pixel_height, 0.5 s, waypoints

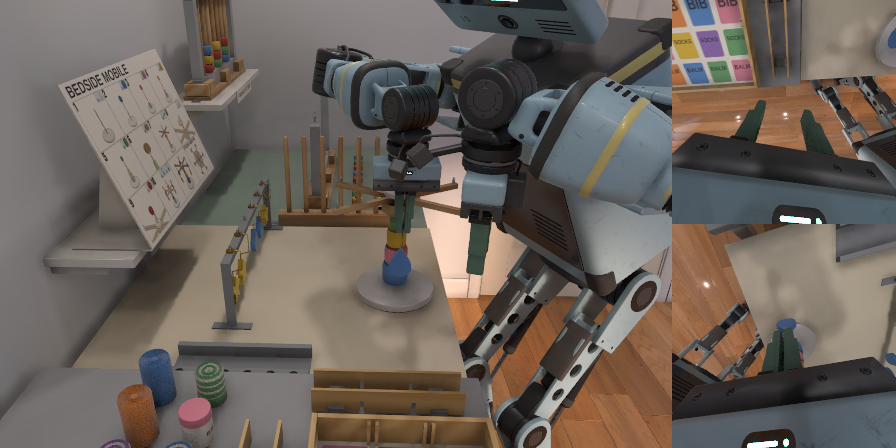R 115 410 848, -1 100 0, -100 -1 6, 3. L 183 337 610, 0 100 1, 33 -1 94, 50. Base. Camera 653, 0 43 90, 100 1 0

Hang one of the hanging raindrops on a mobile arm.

R402229234500500500497 B500500500
